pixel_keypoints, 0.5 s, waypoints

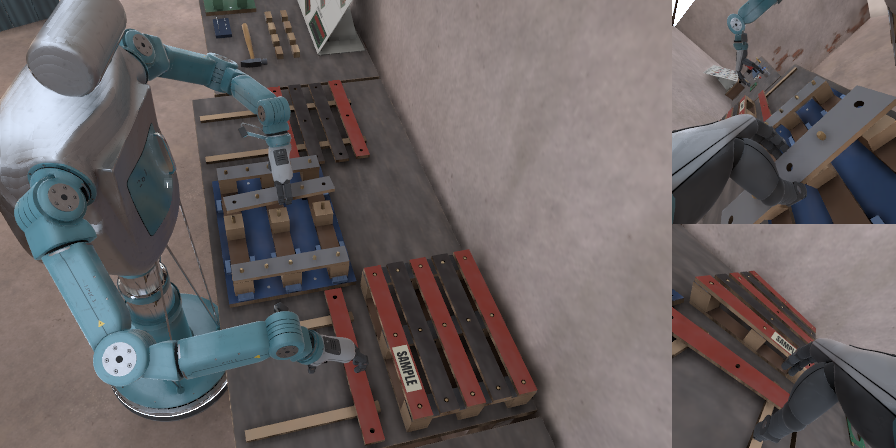R -3 305 1164, -5 62 78, 99 -8 13, 82, tips 15 -2 125, 21 95 126, 4 95 126. L -151 -85 1469, -5 62 78, -32 -75 58, 45, tips 15 -15 124, 21 -74 125, 4 -75 125. Base. Camera 1245, 5 -62 -78

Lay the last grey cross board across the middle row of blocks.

R500672500472714500522706500t500500500i500500500m500500500 L441423501441460498444479503t501481497i500512498m500508498 B500500500
